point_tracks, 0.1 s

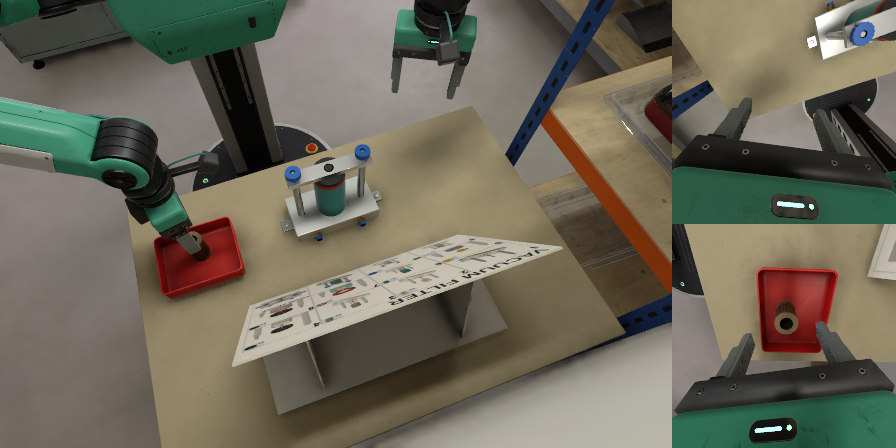R -265 5 719, 3 46 89, 52 75 -41, 80. L 145 -227 687, 3 46 89, -98 -15 11, 80. Base. Camera 745, -3 -45 -89
0: (152.9, 189.2, 0.613)
1: (171.4, 205.0, 0.740)
2: (192.8, 248.6, 0.699)
10: (435.8, 20.9, 0.581)
11: (392.2, 82.4, 0.693)
12: (453.1, 89.2, 0.682)
base: (0.000, 0.000, 0.000)

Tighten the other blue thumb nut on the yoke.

0: (137.6, 160.2, 0.582)
1: (158.4, 182.4, 0.708)
2: (182.5, 225.4, 0.668)
10: (443.5, 15.1, 0.583)
11: (398.6, 78.0, 0.694)
12: (459.5, 83.2, 0.685)
